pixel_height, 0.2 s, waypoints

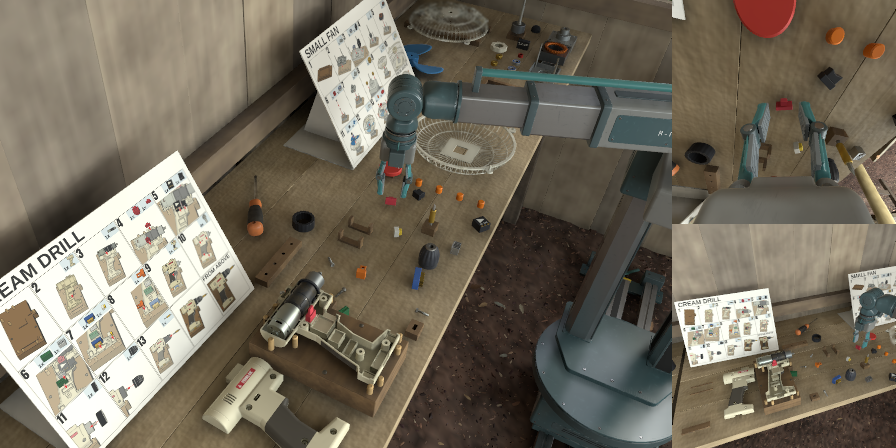R 168 877 1089, 0 100 0, 99 0 -16, 38. Base. Camera 920, 3 67 74, 100 -5 0

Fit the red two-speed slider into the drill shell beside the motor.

R391192028500500500500 B500500500
